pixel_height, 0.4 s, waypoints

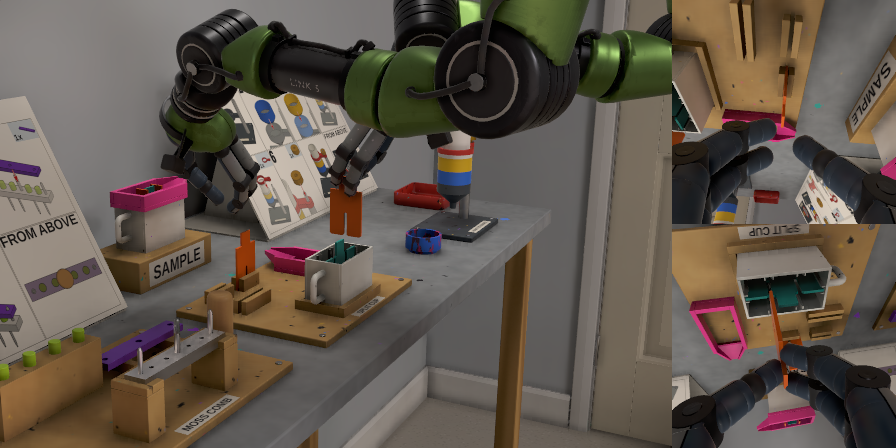R 19 267 1190, -50 86 11, -40 -12 -91, 0, tips 0 -7 144, 12 6 146, -12 6 146. L -137 289 1188, 22 87 44, -89 0 45, 12, tips 0 15 145, 12 -14 146, -12 -15 146. Camera 435, 0 26 96, 100 -1 0

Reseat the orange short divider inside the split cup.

R347202138501500501500t500525485i500474484m500476486 L225195146t500501499i500500500m500501500
